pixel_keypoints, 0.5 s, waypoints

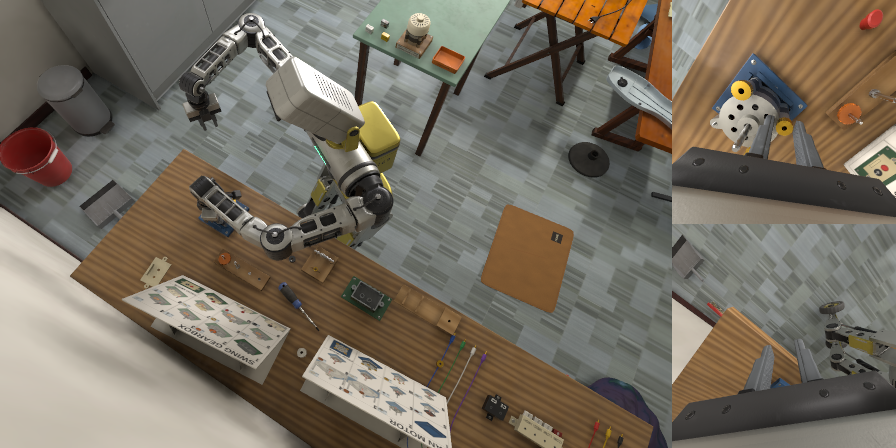R -452 -355 1457, -3 37 93, 91 -38 18, 30. L -398 -28 1396, -2 37 93, -3 93 -37, 28. Base. Camera 1394, 3 -37 -93

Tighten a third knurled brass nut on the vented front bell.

L375465500390490504378483496 B500500500
